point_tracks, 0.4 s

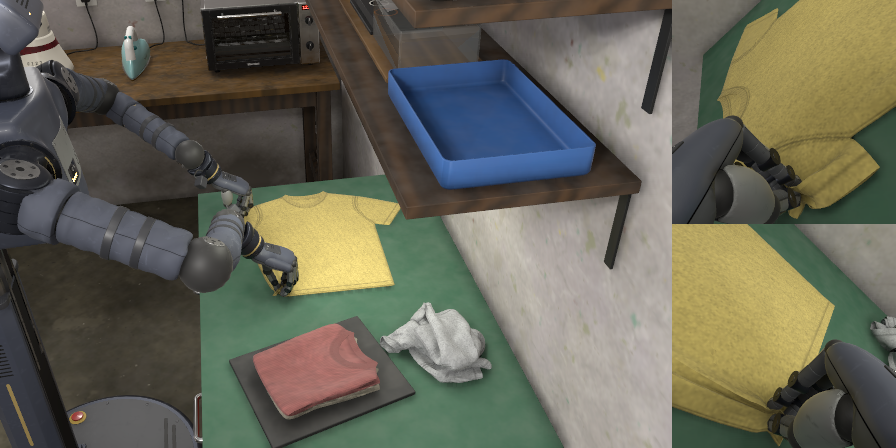R -128 143 1645, 2 83 56, 98 -14 17, 0, tips 14 38 125, 21 52 126, 2 51 126, -12 47 122, -28 49 109. L -259 -20 1888, 2 83 56, -98 14 -16, 0, tips 14 -39 125, 22 -50 126, 4 -50 125, -12 -47 122, -27 -49 109. Base. Camera 1856, -2 -83 -56
0: (276.5, 242.3, 1.577)
1: (275.9, 284.8, 1.643)
2: (284.3, 283.4, 1.646)
3: (0.014, 0.038, 0.125)
4: (0.021, 0.052, 0.126)
5: (0.002, 0.051, 0.126)
6: (-0.012, 0.047, 0.122)
7: (-0.028, 0.049, 0.109)
10: (233.8, 177.0, 1.821)
11: (234.6, 216.2, 1.887)
12: (242.1, 215.2, 1.890)
13: (0.014, -0.039, 0.125)
14: (0.022, -0.050, 0.126)
15: (0.004, -0.050, 0.125)
16: (-0.012, -0.047, 0.122)
17: (-0.027, -0.049, 0.109)
base: (0.000, 0.000, 0.000)

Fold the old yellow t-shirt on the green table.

0: (275.7, 233.6, 1.562)
1: (274.9, 276.8, 1.628)
2: (283.5, 275.5, 1.631)
3: (0.019, 0.073, 0.108)
4: (0.018, 0.031, 0.116)
5: (0.004, 0.041, 0.121)
6: (-0.012, 0.048, 0.122)
7: (-0.028, 0.050, 0.109)
10: (233.1, 167.7, 1.804)
11: (233.8, 207.6, 1.870)
12: (241.5, 206.5, 1.873)
13: (0.020, -0.075, 0.108)
14: (0.019, -0.031, 0.117)
15: (0.005, -0.042, 0.121)
16: (-0.012, -0.048, 0.122)
